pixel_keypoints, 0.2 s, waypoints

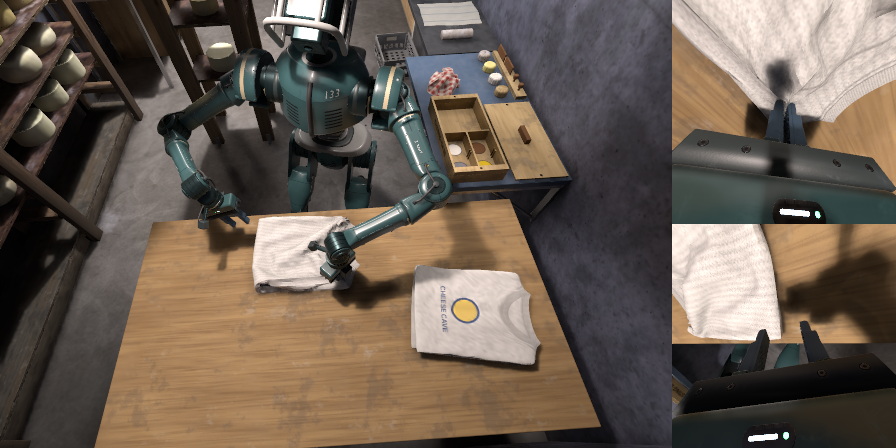R -324 -8 1144, 38 48 79, -92 21 32, 44. L 8 169 1104, 2 52 85, 68 -63 37, 4. Base. Camera 1060, -3 -52 -85

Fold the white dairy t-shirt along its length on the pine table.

R380467500 L504553500506574498503579501 B500500500
